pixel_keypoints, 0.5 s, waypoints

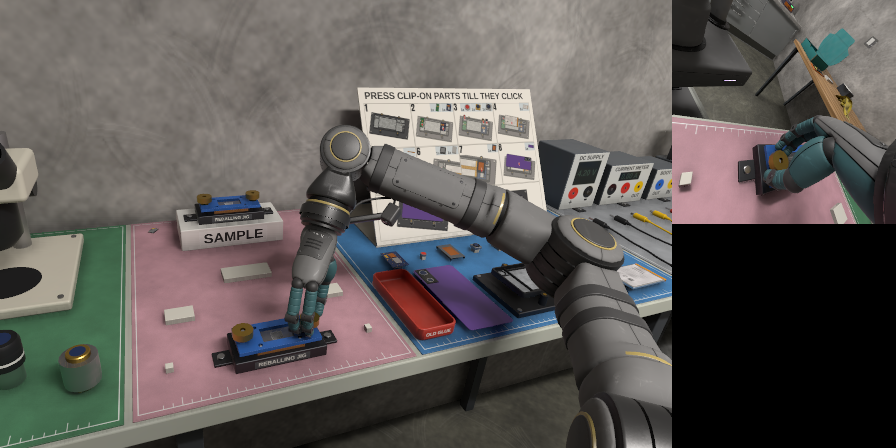R -32 120 593, -8 90 43, -38 37 -85, 28, tips 13 19 104, 20 59 105, 5 60 105. Base. Camera 407, 7 -90 -43

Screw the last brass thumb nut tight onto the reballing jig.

R479513500474624496473652503t499503500i500495500m500495500 B500500500
